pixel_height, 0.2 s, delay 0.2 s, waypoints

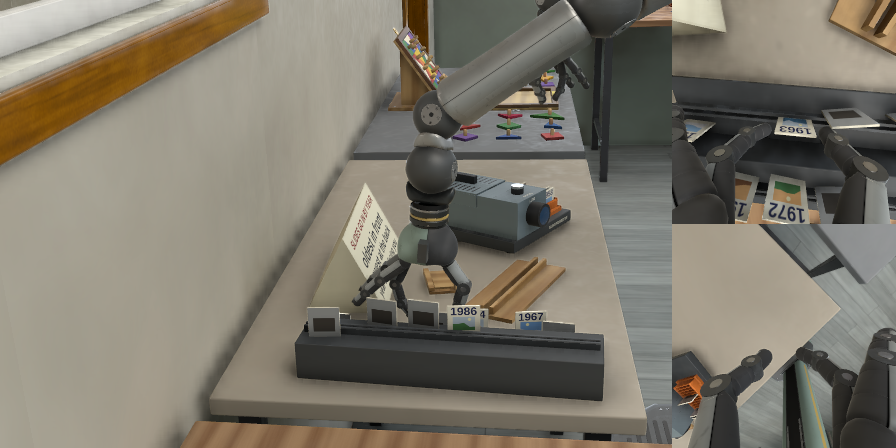R 486 510 2255, 0 100 0, 83 0 56, 27, tips 0 -23 145, 23 99 132, 0 21 147, -23 103 129. L 105 641 1365, -7 100 2, 96 7 -26, 56, tips 0 51 145, 23 -103 128, 0 -23 147, -23 -103 128. Base. Camera 702, -2 34 94, 100 6 0

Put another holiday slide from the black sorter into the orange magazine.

R548094192499500500501t500500500i500502498m500501500r500500500 L424308062500500500497t500498499i500500500m500503500r500500500 B501500500
